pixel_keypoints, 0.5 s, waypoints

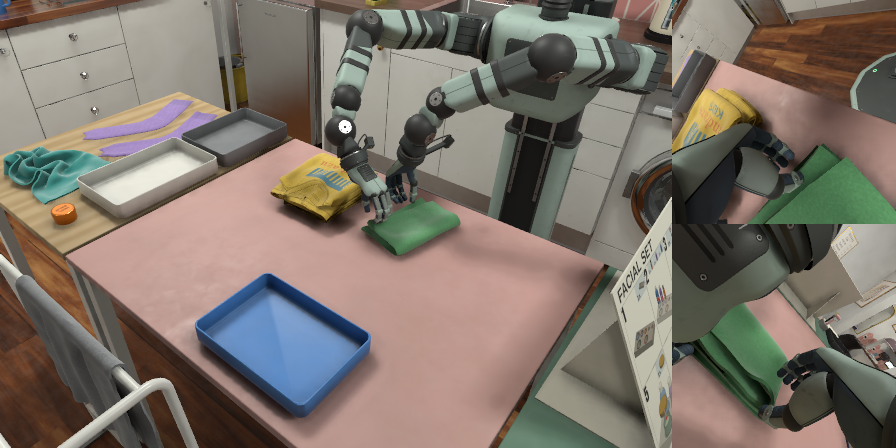R 91 -26 1184, 6 84 54, 63 39 -67, 40, tips 12 13 104, 18 65 105, 3 65 105, -11 66 102. L 176 -65 1268, 22 91 34, 59 15 -79, 17, tips 12 -25 104, 18 -54 105, 3 -54 105, -11 -54 102. Base. Camera 1534, 0 -81 -59

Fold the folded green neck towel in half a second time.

R537402491528466494549482489t500500500i500500500m500501500r500500500 L566383481576455493563448495t500505500i500495500m500496500r500496500 B500500500
